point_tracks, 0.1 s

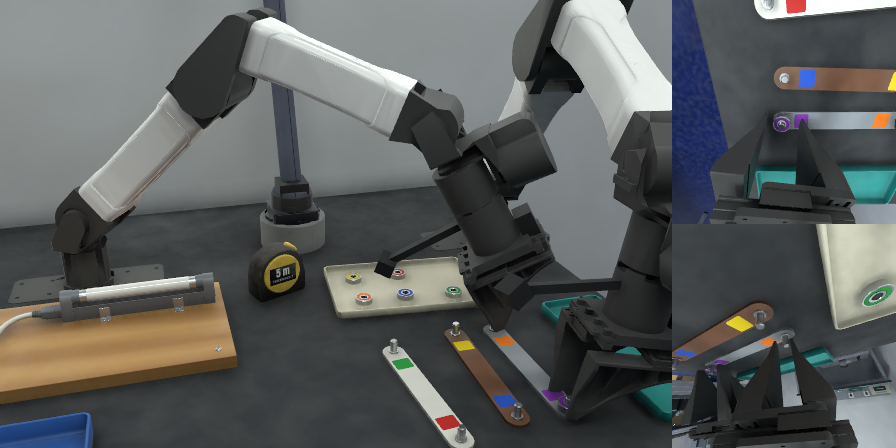R 189 112 795, 50 81 29, 12 -40 91, 17. L 227 169 662, -14 93 34, -6 -35 93, 42. Camera 434, 0 -92 -39
0: (448.2, 235.2, 0.760)
1: (495.7, 325.6, 0.778)
2: (492.6, 309.1, 0.812)
10: (597.1, 284.8, 0.621)
11: (553.0, 376.2, 0.691)
12: (576.7, 413.3, 0.634)

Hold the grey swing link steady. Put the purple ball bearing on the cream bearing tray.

0: (448.3, 235.5, 0.761)
1: (494.9, 321.8, 0.787)
2: (493.2, 313.0, 0.805)
10: (597.6, 287.9, 0.622)
11: (553.0, 378.8, 0.692)
12: (576.7, 416.1, 0.634)
